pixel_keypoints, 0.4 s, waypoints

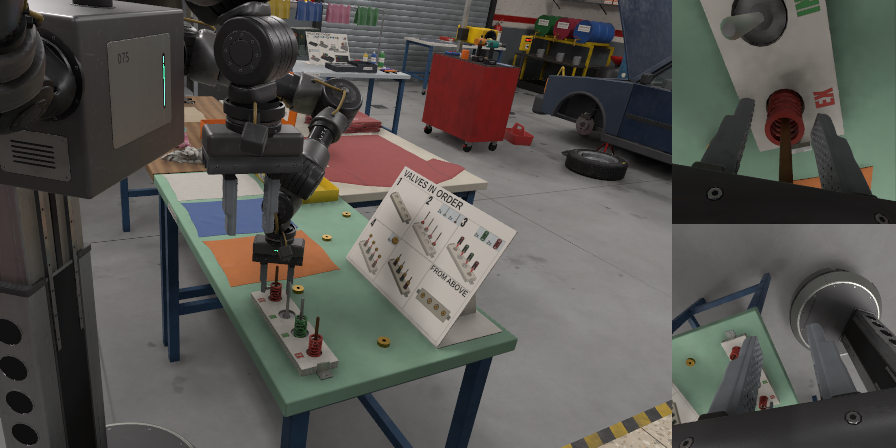R -108 -1 671, -11 91 41, -93 6 -37, 36. L -137 145 1231, -11 91 41, -99 -10 -5, 46. Base. Camera 697, 11 -91 -41

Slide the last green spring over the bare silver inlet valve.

R417357500 L447467475 B500500500
